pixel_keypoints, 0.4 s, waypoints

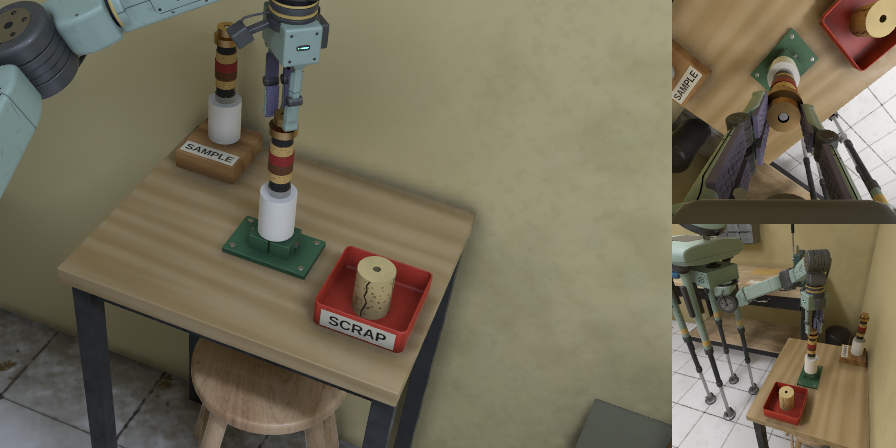R -71 -158 1215, -10 76 64, 39 62 -68, 30. Camera 920, 10 -76 -64

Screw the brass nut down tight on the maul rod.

R455213500434313500463345500
